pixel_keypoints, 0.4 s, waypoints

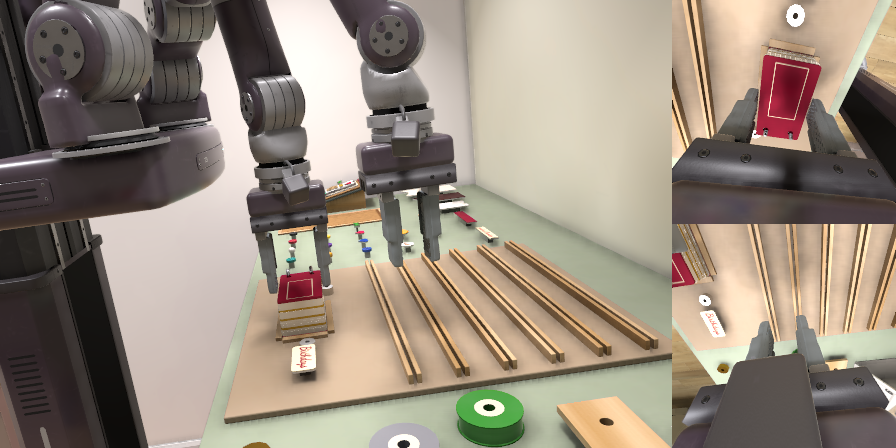R 85 29 576, 13 96 24, 99 -15 7, 29. L -48 71 683, 12 96 24, -99 13 -3, 58. Base. Camera 292, -12 -96 -23

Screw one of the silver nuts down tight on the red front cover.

R565376500 L448443500434583500490572500 B500500500
